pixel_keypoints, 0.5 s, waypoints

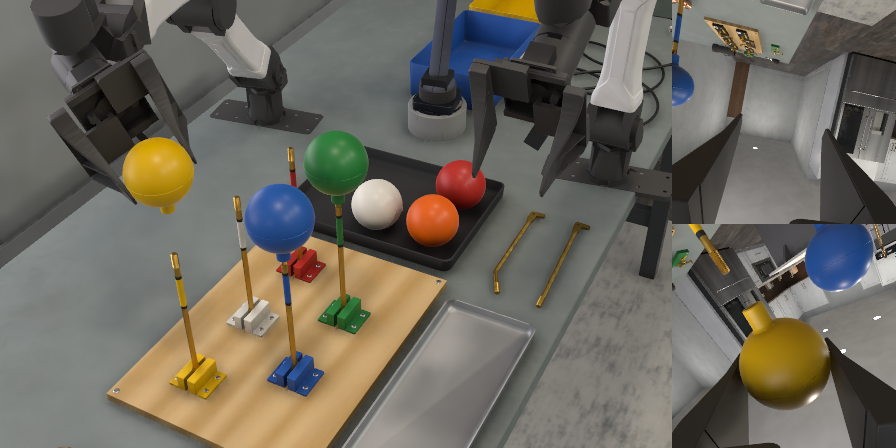R -189 -53 993, 54 58 -61, 80 -57 16, 74. L 190 -52 1010, -44 81 -38, 87 28 -41, 75. Camera 842, -4 -80 -60

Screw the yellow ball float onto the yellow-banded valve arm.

R287379498294504498362433494 L711303500712444501634412499
